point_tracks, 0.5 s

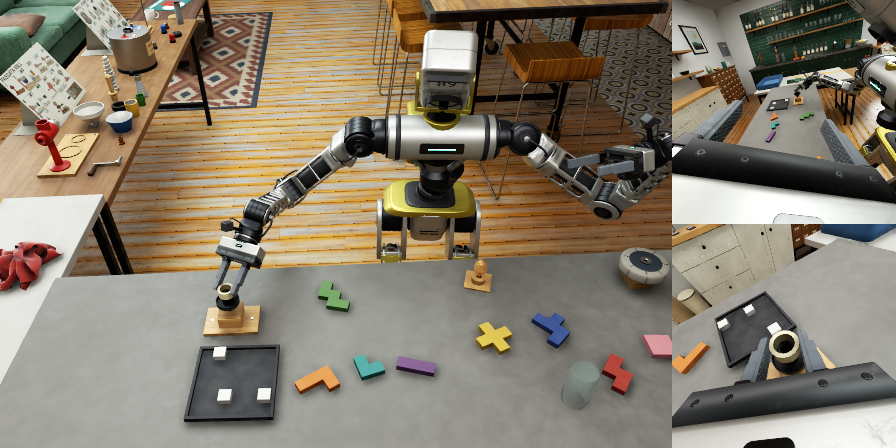R -272 159 1332, -33 90 -29, -92 -23 33, 38. L 563 -128 1201, -98 19 -7, -11 -24 97, 110. Base. Camera 1088, -3 -77 -64
0: (243.5, 243.0, 1.367)
1: (235.1, 290.2, 1.323)
2: (215.1, 283.8, 1.342)
10: (637.3, 156.1, 1.210)
11: (571.2, 162.2, 1.264)
12: (604.3, 169.9, 1.139)
base: (0.000, 0.000, 0.000)

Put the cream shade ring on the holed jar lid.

0: (244.6, 249.5, 1.382)
1: (234.5, 295.8, 1.339)
2: (218.3, 290.5, 1.354)
10: (637.3, 156.1, 1.210)
11: (571.2, 162.1, 1.264)
12: (604.2, 169.9, 1.139)
